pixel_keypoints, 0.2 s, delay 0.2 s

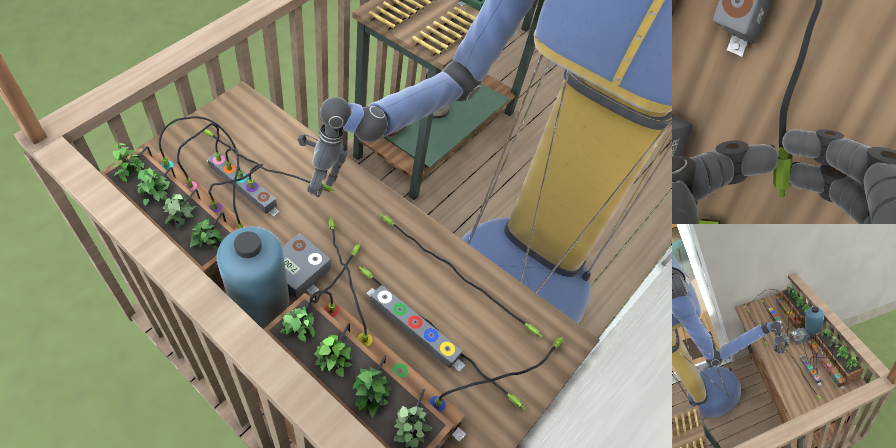R -41 -102 1669, -15 65 75, 39 -65 65, 5, tips 0 -16 157, 15 8 160, -15 15 160. Base. Camera 2195, 0 -58 -81

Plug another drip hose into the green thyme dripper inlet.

R507389486498441485497435482t500521486i500481488m500481489
